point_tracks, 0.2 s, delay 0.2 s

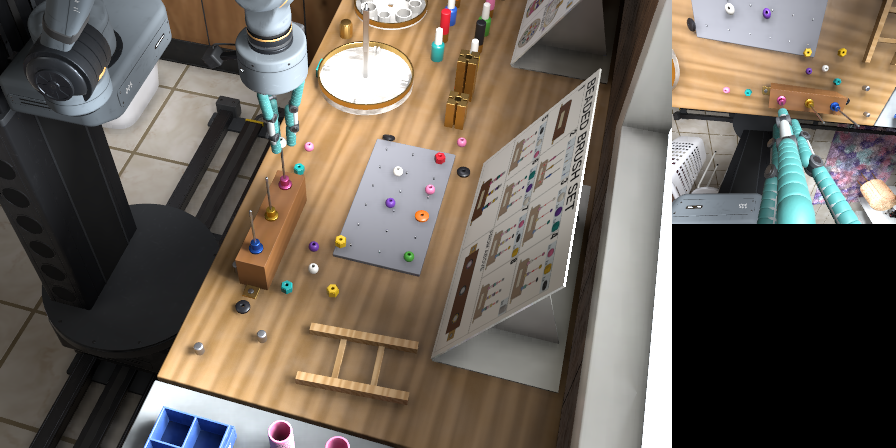R -87 -135 1316, 2 62 78, 56 64 -53, 16. Base. Camera 1122, -2 -62 -78
0: (274.0, 80.9, 1.222)
1: (274.1, 131.2, 1.326)
2: (286.0, 144.7, 1.307)
base: (0.000, 0.000, 0.000)

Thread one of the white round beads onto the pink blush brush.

0: (275.9, 99.0, 1.251)
1: (276.2, 147.3, 1.354)
2: (287.1, 159.8, 1.336)
